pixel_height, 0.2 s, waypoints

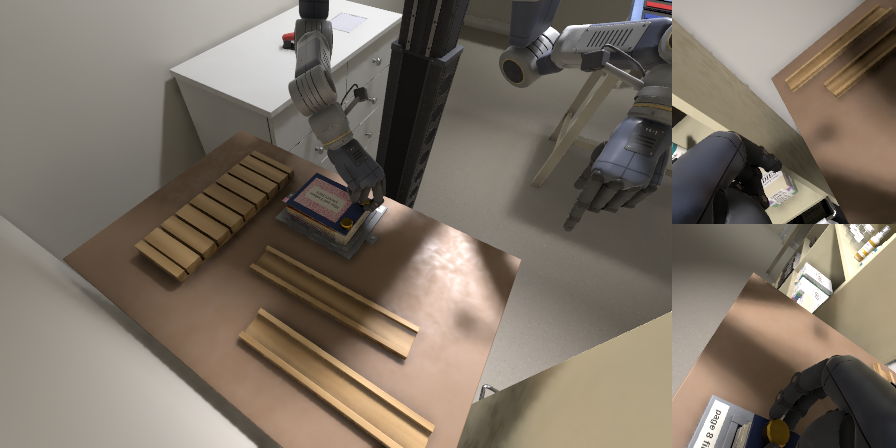R 64 502 454, 3 100 -2, 74 -4 -67, 17, tips 14 31 124, 24 64 125, 6 63 125, -10 41 57, -22 42 51. L 393 381 341, 0 100 0, 55 0 84, 63, tips 15 7 124, 15 -99 126, 6 -44 74, -10 -40 66, -21 -39 59. Base. Camera 571, 1 79 61, 100 -1 0

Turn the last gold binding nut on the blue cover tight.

R363198071499548500485t502511497i499495499m500494498r500500500l500501499 L576202190500500500501t500500500i500499500m500500500r500499500l500500500 B500500500
